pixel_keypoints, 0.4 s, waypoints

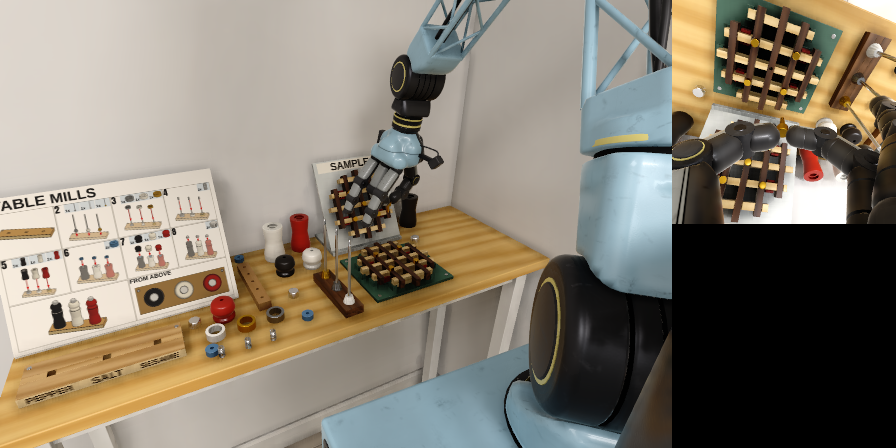R 121 -50 906, -13 84 53, -76 26 -59, 5, tips 0 -16 158, 30 96 176, 0 12 160, -30 95 176. Base. Camera 547, -1 -90 -44

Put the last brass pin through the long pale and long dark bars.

R569451542563515538556517547t500505498i500500500m500493496r500500500
